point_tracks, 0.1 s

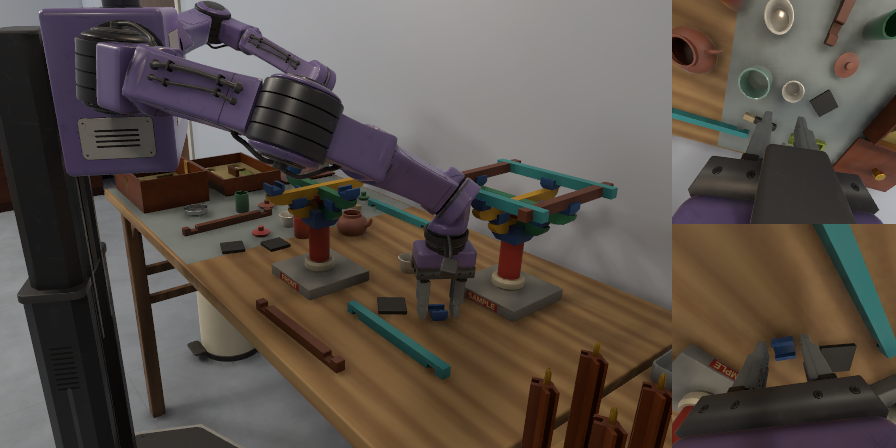R 174 144 966, -1 90 44, -100 3 -7, 45. L -46 -154 1444, 0 93 36, -71 -26 65, 33. Base. Camera 1304, 0 -93 -36
0: (443.8, 245.7, 0.913)
1: (455.9, 306.6, 0.968)
2: (418.3, 308.0, 0.964)
10: (316.4, 115.6, 1.400)
11: (309.8, 160.7, 1.461)
12: (324.2, 164.6, 1.426)
base: (0.000, 0.000, 0.000)

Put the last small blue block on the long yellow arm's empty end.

0: (443.4, 247.9, 0.914)
1: (455.7, 308.6, 0.970)
2: (418.1, 310.1, 0.965)
10: (316.2, 115.5, 1.400)
11: (309.6, 160.7, 1.461)
12: (324.0, 164.5, 1.426)
